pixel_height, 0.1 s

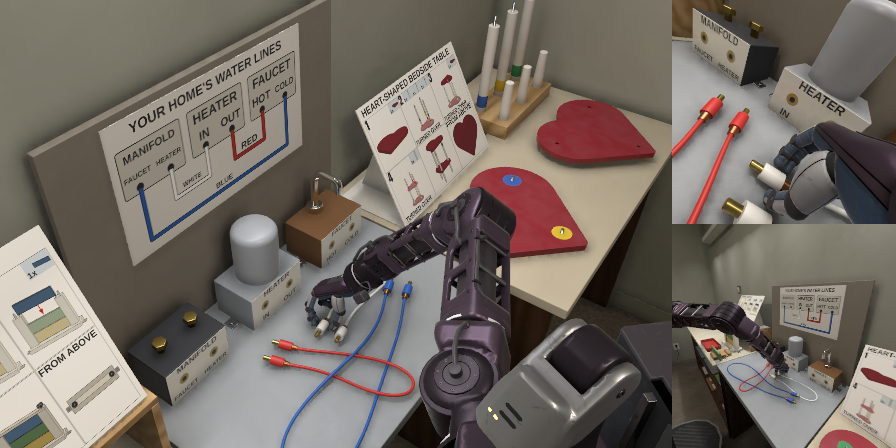R -20 1041 916, -12 97 -23, -90 -1 44, 25, tips 13 20 104, 20 58 105, 5 59 105, -8 34 56, -18 33 50. Base. Camera 1056, 0 65 76, 100 0 0

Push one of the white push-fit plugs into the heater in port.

R323322014500500500499t500500500i500500500m500500499r500500500l500500500 B500500500
